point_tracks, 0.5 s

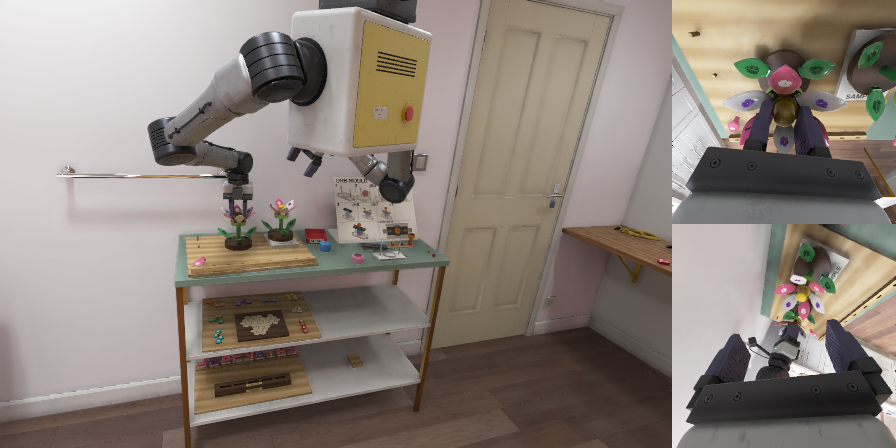R -128 -210 1387, -53 78 32, 63 62 -47, 94. L -337 -42 1335, -8 94 32, 98 2 18, 30. Base. Camera 1280, 8 -94 -32
0: (316.6, 135.8, 1.349)
1: (290.2, 155.9, 1.414)
2: (308.8, 173.3, 1.360)
10: (237.4, 176.7, 1.297)
11: (244.8, 211.0, 1.340)
12: (229.8, 210.6, 1.331)
base: (0.000, 0.000, 0.000)

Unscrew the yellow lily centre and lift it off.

0: (316.6, 135.8, 1.349)
1: (290.1, 156.0, 1.414)
2: (308.7, 173.3, 1.360)
10: (237.0, 176.5, 1.297)
11: (240.0, 212.8, 1.316)
12: (234.6, 208.7, 1.355)
